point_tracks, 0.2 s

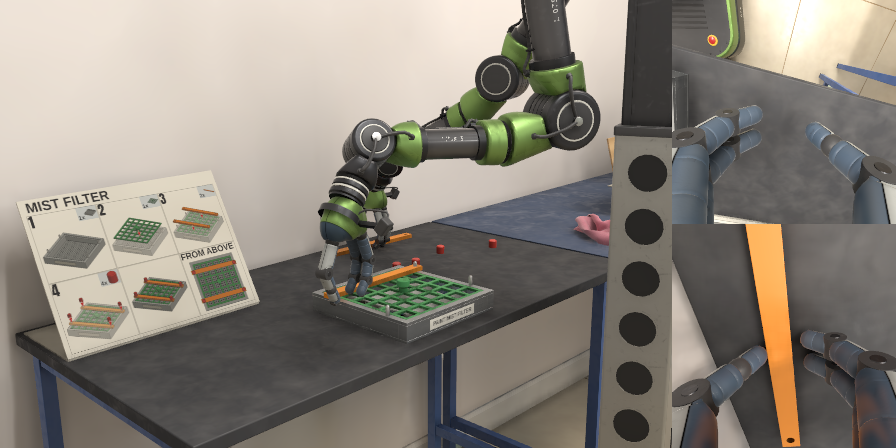R 94 42 2103, 3 97 25, 63 17 -76, 30, tips 0 -24 146, 12 23 146, -12 25 146. L 15 106 1307, 3 97 24, -61 20 -77, 38, tips 0 28 146, 12 -27 147, -12 -27 147. Base. Camera 559, -3 -97 -24
0: (370.7, 194.0, 2.074)
1: (365.1, 237.6, 2.122)
2: (378.0, 241.2, 2.084)
3: (0.000, -0.024, 0.146)
4: (0.012, 0.023, 0.146)
5: (-0.012, 0.025, 0.146)
10: (342.5, 216.6, 1.279)
11: (333.3, 294.0, 1.285)
12: (354.8, 284.5, 1.329)
13: (0.000, 0.028, 0.146)
14: (0.012, -0.027, 0.147)
15: (-0.012, -0.027, 0.147)
base: (0.000, 0.000, 0.000)

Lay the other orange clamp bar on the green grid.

0: (371.1, 194.5, 2.074)
1: (366.5, 238.3, 2.119)
2: (377.4, 241.4, 2.087)
3: (0.000, -0.019, 0.145)
4: (0.012, 0.019, 0.146)
5: (-0.012, 0.021, 0.146)
10: (342.4, 216.5, 1.279)
11: (333.1, 293.9, 1.285)
12: (354.7, 284.4, 1.330)
